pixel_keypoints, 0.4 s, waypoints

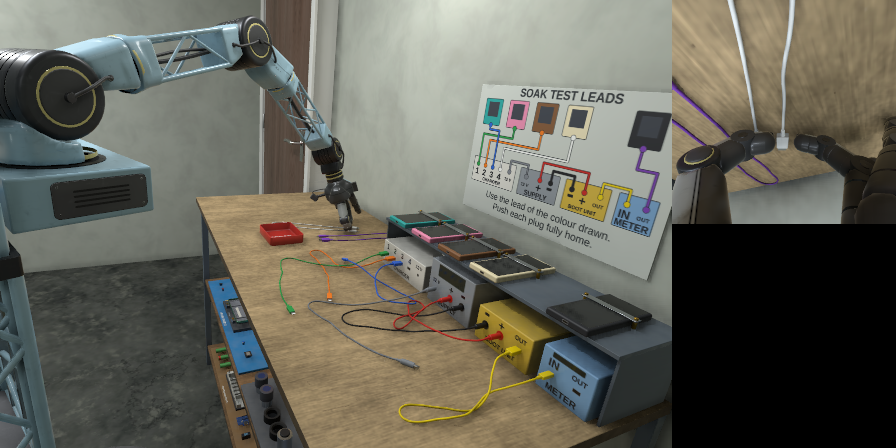R 49 8 1494, 28 91 31, 9 -35 93, 22, tips 0 -23 157, 30 124 157, 0 22 160, -30 122 159. Base. Camera 489, 7 -95 -32

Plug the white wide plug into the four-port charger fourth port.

R502456499511505503512501496t500503501i500500500m500495500r500503497 B500500500
